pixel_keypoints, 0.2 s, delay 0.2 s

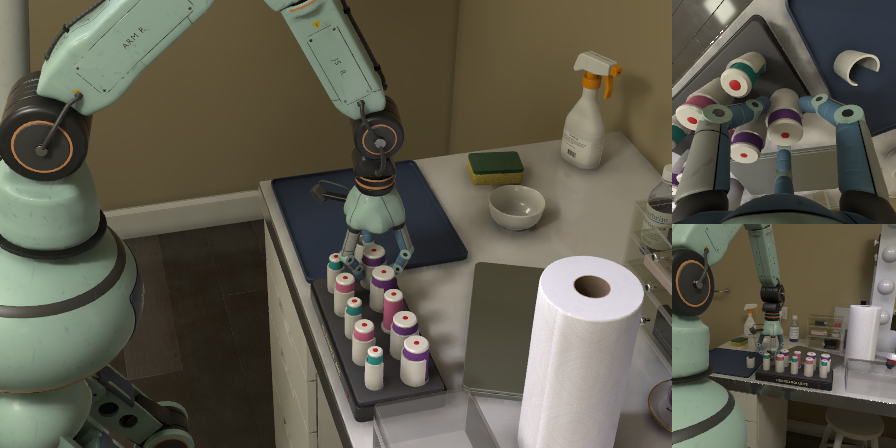R 58 64 1674, 0 81 58, 77 -37 51, 36, tips 0 -25 146, 23 13 146, -23 13 146. Base. Camera 1101, 0 -81 -58

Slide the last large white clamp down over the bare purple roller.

R538455495519562493553536497t500492500i506504500m493504500 B500500500
